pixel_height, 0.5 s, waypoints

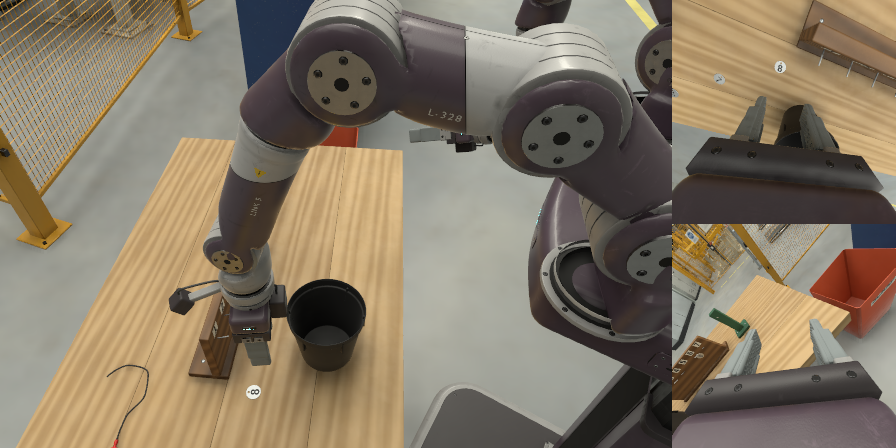R 197 632 900, -81 41 42, 57 40 71, 69. L -110 644 385, 2 100 -1, -6 1 100, 49. Camera 782, 0 71 70, 100 0 0

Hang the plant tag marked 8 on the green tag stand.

L253372067500499501500
